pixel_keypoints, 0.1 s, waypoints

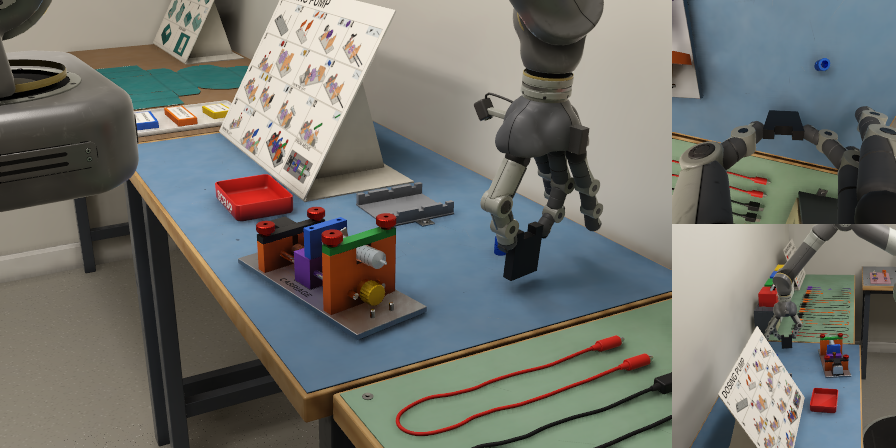R 248 5 1050, -3 91 42, 80 -23 56, 46, tips 0 -37 176, 30 99 175, 0 33 178, -30 99 175. Camera 494, -2 -92 -38

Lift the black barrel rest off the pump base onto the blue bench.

R713383528692519527717505519t500512497i500500500m500482495r500500500
